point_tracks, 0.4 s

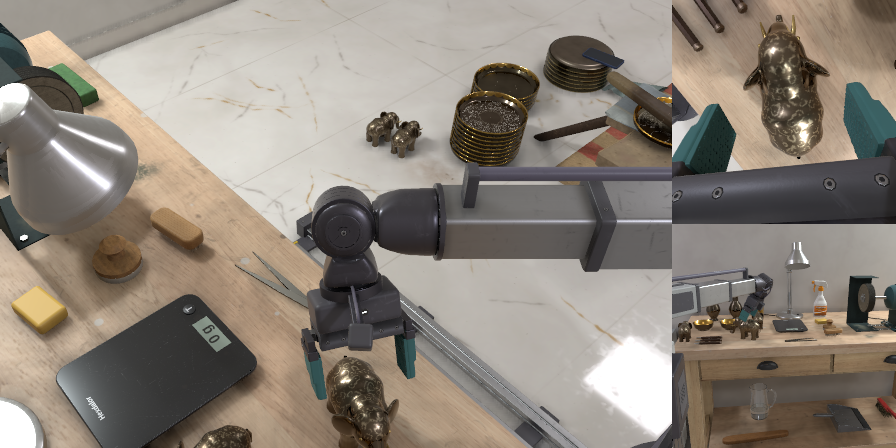R 30 171 850, 12 95 30, -96 19 -19, 94. Camera 1718, 0 -71 -70
0: (349.1, 275.0, 0.814)
1: (407.9, 360.4, 0.861)
2: (313.2, 382.6, 0.839)

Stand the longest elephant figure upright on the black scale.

0: (348.3, 302.9, 0.849)
1: (405.0, 383.6, 0.896)
2: (313.9, 405.5, 0.874)
